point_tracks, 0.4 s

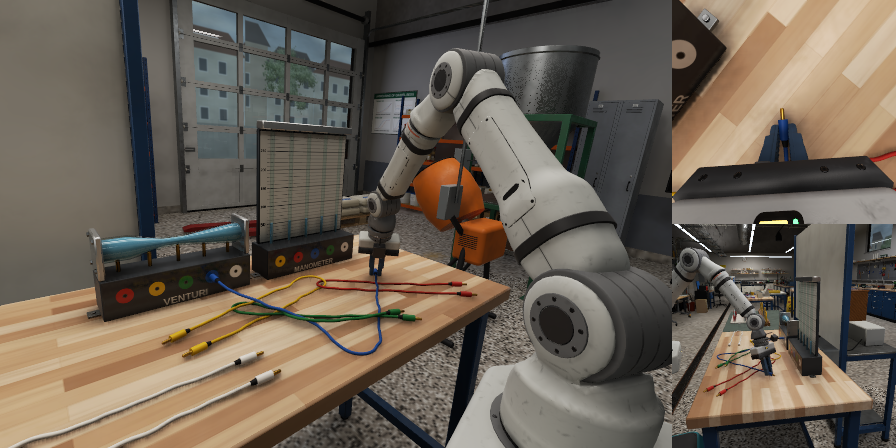R 116 137 1001, -4 86 51, 100 8 -6, 12. Camera 1237, 6 -97 -25
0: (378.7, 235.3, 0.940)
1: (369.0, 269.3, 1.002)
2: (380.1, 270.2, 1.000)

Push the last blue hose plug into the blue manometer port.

0: (373.7, 215.6, 0.914)
1: (363.6, 251.6, 0.975)
2: (370.6, 251.7, 0.978)
